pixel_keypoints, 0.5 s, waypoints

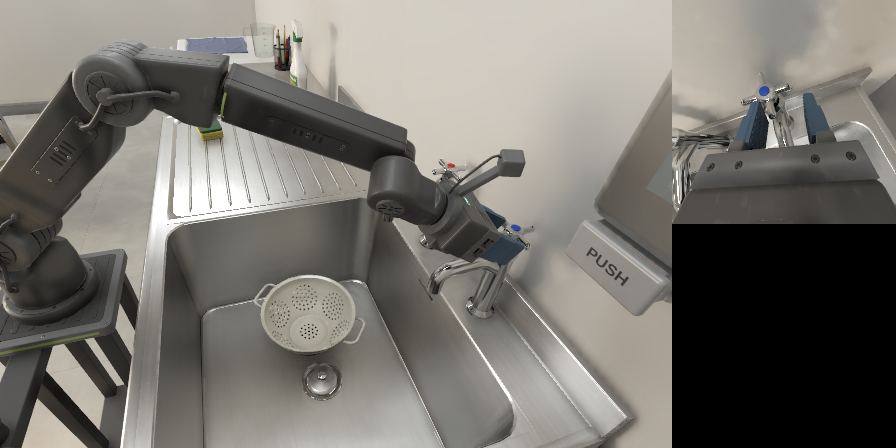R 225 19 513, 86 34 38, 9 64 -77, 45. Camera 803, 4 -77 -64

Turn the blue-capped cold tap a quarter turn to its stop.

R611500461667521466688572462
